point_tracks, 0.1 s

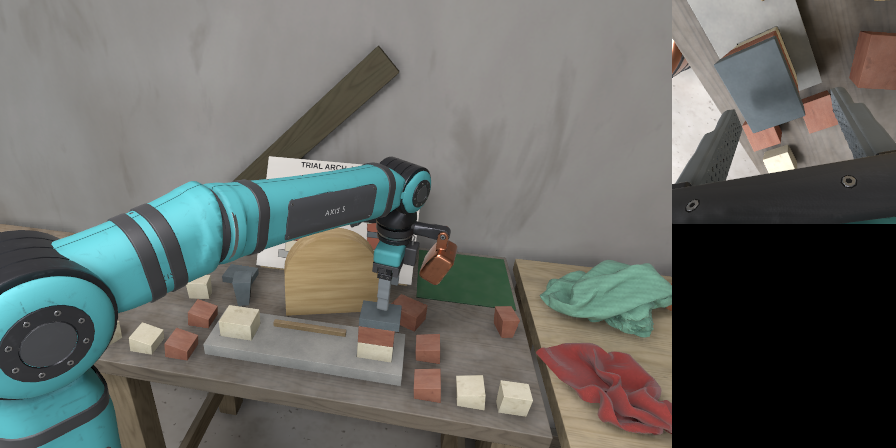R 102 129 874, -3 87 48, 34 -45 83, 74. Base. Camera 696, 2 -88 -48
0: (393.6, 236.6, 0.816)
1: (381.4, 304.1, 0.835)
2: (393.3, 276.4, 0.913)
base: (0.000, 0.000, 0.000)

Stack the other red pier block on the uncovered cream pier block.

0: (418.3, 227.0, 0.852)
1: (395.1, 287.8, 0.880)
2: (415.0, 265.6, 0.950)
